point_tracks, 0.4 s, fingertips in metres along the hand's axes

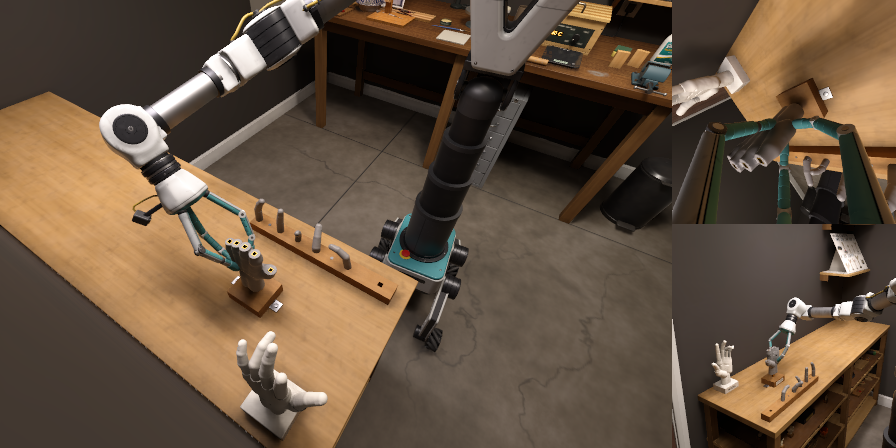R -196 73 635, 50 77 40, 10 -51 86, 28, tips 0 -20 198, 16 11 199, -19 11 199. Base. Camera 653, 3 -65 -76
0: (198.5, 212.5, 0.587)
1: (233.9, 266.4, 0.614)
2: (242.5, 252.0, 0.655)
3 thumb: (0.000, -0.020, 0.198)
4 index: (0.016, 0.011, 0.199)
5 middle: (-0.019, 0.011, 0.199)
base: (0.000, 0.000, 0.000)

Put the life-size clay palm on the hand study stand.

0: (198.7, 213.0, 0.589)
1: (235.3, 264.4, 0.622)
2: (241.2, 254.5, 0.651)
3 thumb: (-0.001, -0.004, 0.193)
4 index: (-0.007, 0.003, 0.191)
5 middle: (0.012, -0.007, 0.184)
